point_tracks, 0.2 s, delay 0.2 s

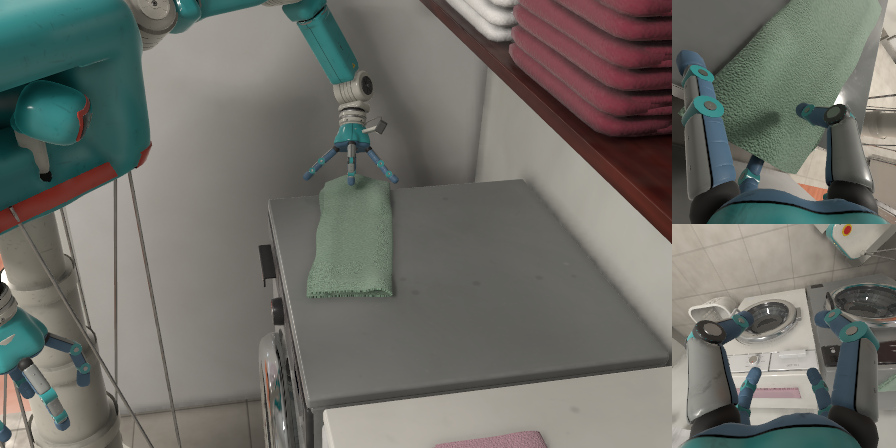R -342 211 867, 26 85 45, 69 -49 53, 87, tips 0 -50 123, 50 0 123, 0 50 123, -50 0 123. L 33 -88 1587, -3 98 -19, -5 -19 -98, 36, tips 0 27 123, 93 0 112, 0 -23 123, -97 0 108. Camera 1619, 0 -86 -52
0: (-5.8, 322.2, 0.812)
1: (0.0, 432.8, 0.838)
2: (82.2, 376.1, 0.895)
3: (0.000, -0.050, 0.123)
4: (0.050, 0.000, 0.123)
5: (0.000, 0.050, 0.123)
6: (-0.050, 0.000, 0.123)
10: (351.8, 128.4, 1.609)
11: (350.2, 178.9, 1.559)
12: (350.8, 185.2, 1.614)
13: (0.000, 0.027, 0.123)
14: (0.093, 0.000, 0.112)
15: (0.000, -0.023, 0.123)
16: (-0.097, 0.000, 0.108)

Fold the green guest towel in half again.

0: (-5.7, 322.0, 0.813)
1: (0.0, 432.7, 0.838)
2: (82.3, 376.0, 0.895)
10: (352.0, 125.0, 1.605)
11: (350.5, 177.4, 1.568)
12: (350.9, 181.2, 1.606)
13: (0.000, 0.017, 0.123)
14: (0.096, 0.000, 0.108)
15: (0.000, -0.014, 0.123)
